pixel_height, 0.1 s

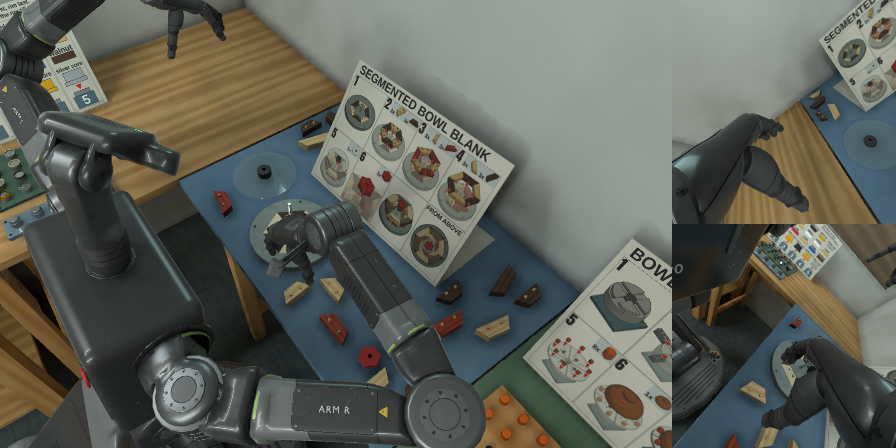R -90 810 536, 0 100 0, -68 0 73, 84, tips 15 -4 124, 23 93 126, 6 97 125, -10 40 66, -21 39 60. L -302 629 975, 0 100 0, -80 0 -59, 96, tips 15 12 123, 21 -106 124, 4 -106 125, -13 -107 122, -28 -104 102. Base. Camera 931, -1 79 61, 100 1 0

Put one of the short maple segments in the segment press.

R291269094500500500480t500512500i501490500m500488500r500500500l501500500 L196043302500500500500 B500500500
